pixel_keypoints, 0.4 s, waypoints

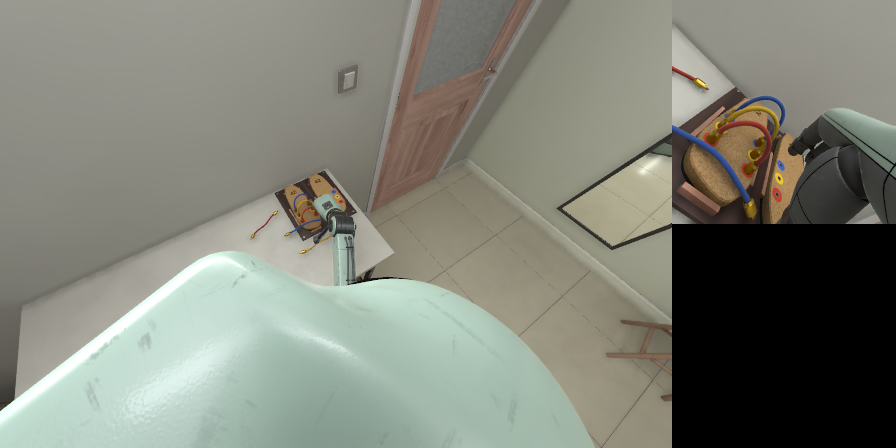R -46 -47 966, 4 18 98, -48 -86 18, 81, tips 20 -11 148, 20 125 148, 8 53 89, -13 48 80. Base. Head 43 60. Camera 1721, 0 -50 -87

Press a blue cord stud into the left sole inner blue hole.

R485472500493495501484470499t499507500i500493501m500499500r500500500 B500500500
